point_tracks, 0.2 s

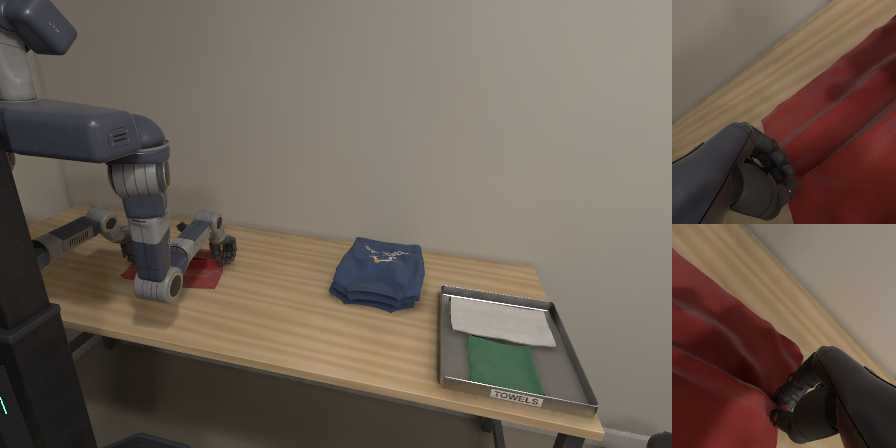R -416 134 1450, -4 91 40, 4 -40 92, 0, tips 14 35 125, 22 49 125, 4 49 125, -13 47 122, -28 49 109. L -713 129 1437, -4 91 41, -3 41 -91, 1, tips 15 -41 122, 21 -56 124, 4 -58 124, -12 -55 121, -28 -57 109. Base. Camera 734, 4 -92 -40
0: (216.5, 230.1, 1.402)
1: (218.3, 261.7, 1.441)
2: (220.0, 259.0, 1.459)
3: (0.014, 0.035, 0.125)
4: (0.022, 0.049, 0.125)
5: (0.004, 0.049, 0.125)
6: (-0.013, 0.047, 0.122)
7: (-0.028, 0.049, 0.109)
10: (128.9, 228.8, 1.388)
11: (133.3, 260.8, 1.428)
12: (136.1, 257.9, 1.447)
13: (0.015, -0.041, 0.122)
14: (0.021, -0.056, 0.124)
15: (0.004, -0.058, 0.124)
16: (-0.012, -0.055, 0.121)
17: (-0.028, -0.057, 0.109)
base: (0.000, 0.000, 0.000)

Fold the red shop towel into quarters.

0: (216.0, 226.8, 1.395)
1: (217.8, 258.7, 1.434)
2: (219.5, 256.1, 1.452)
3: (0.016, 0.048, 0.121)
4: (0.020, 0.041, 0.122)
5: (0.004, 0.047, 0.124)
7: (-0.027, 0.050, 0.109)
10: (127.9, 224.7, 1.382)
11: (132.5, 256.9, 1.422)
12: (135.2, 254.2, 1.440)
13: (0.015, -0.044, 0.121)
16: (-0.012, -0.056, 0.122)
